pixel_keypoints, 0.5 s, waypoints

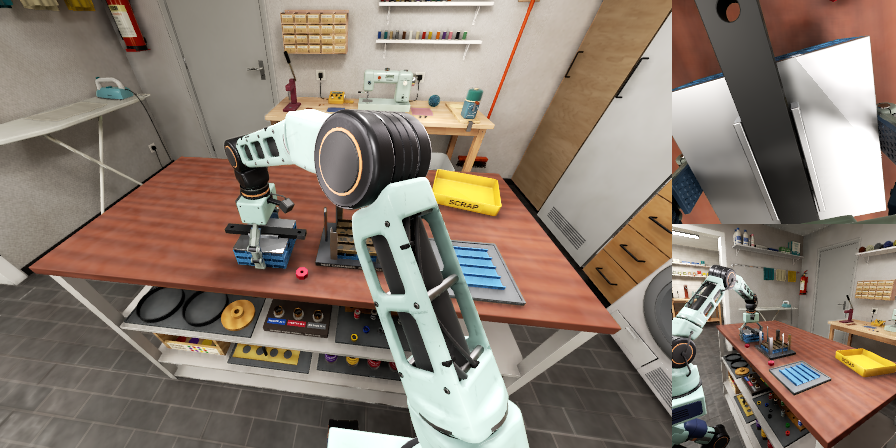R -187 65 694, 0 77 64, -12 64 -76, 128. Base. Head 6 40. Camera 520, 0 -77 -64

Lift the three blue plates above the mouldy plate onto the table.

R426490517441514509426567522 B500500500 E499500
